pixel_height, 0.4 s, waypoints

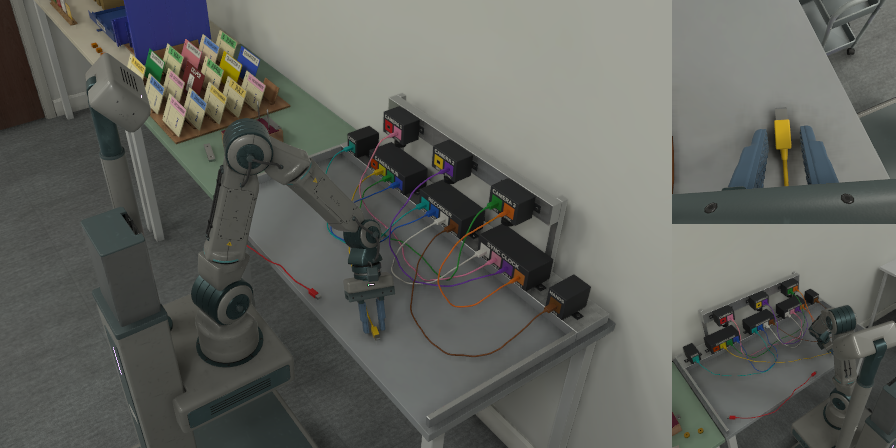R 63 1262 1220, 11 86 -49, -97 -2 -24, 29. Base. Camera 1279, -1 62 79, 100 2 0

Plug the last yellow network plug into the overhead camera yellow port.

R373326016500501500471 B500500500
